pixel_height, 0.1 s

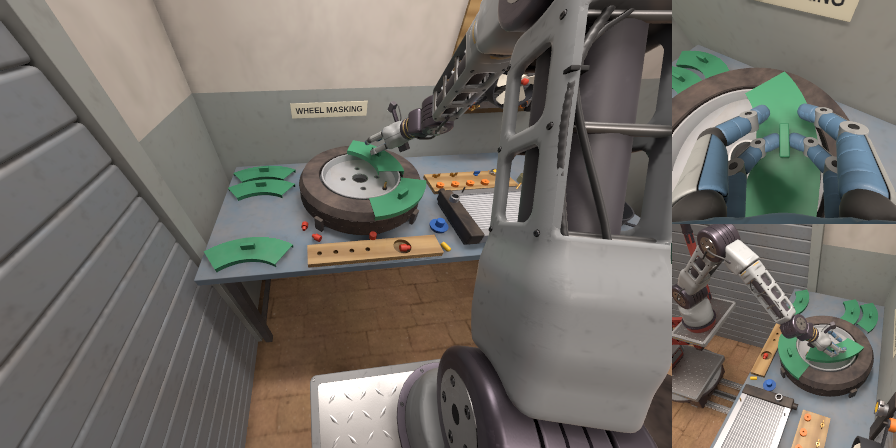R 137 373 739, -46 63 62, 81 0 59, 30, tips 18 -23 146, 18 23 147, -18 11 144, -18 -11 144. Base. Camera 551, 0 72 69, 100 0 0

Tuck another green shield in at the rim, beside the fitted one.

R391143174499510499499t500500500i500500500m500477487r500523487 B500500500
